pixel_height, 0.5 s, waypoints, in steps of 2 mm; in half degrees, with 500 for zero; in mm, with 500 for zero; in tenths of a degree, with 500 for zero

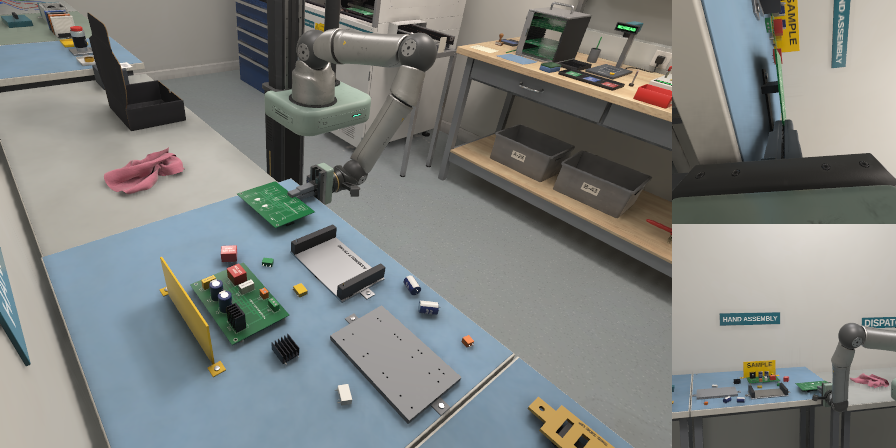R -71 609 946, -76 0 -65, 0 -100 0, 1. Base. Camera 1485, 4 59 81, 100 -7 0

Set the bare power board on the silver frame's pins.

R292191444500500500499
